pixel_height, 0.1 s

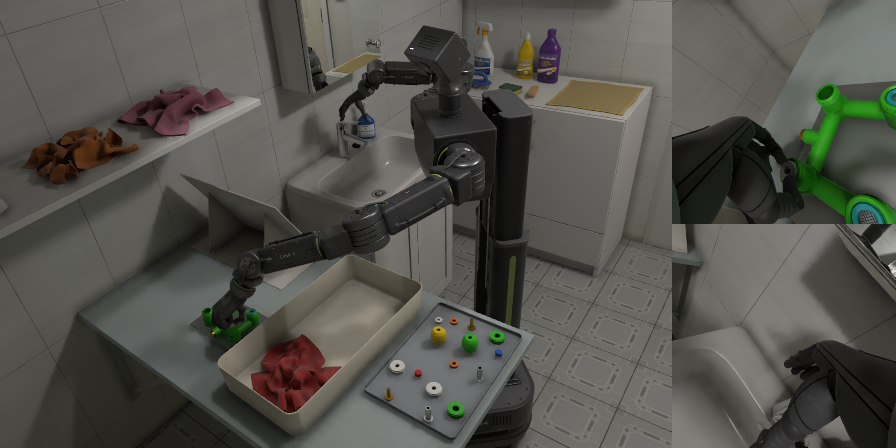R -27 831 1944, 0 100 0, -94 0 35, 81, tips 13 -10 103, 18 89 104, 3 90 105, -11 90 102, -24 88 86. L -389 984 1044, 0 100 -5, 94 1 35, 7, tips 15 -24 91, 15 -52 92, 5 -37 56, -8 -35 50, -18 -34 45. Base. Camera 1038, -6 55 83, 99 11 0

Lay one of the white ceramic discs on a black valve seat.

R353118206t500500500 L230326054500500500499m500500501r500500500l500501500 B500500500
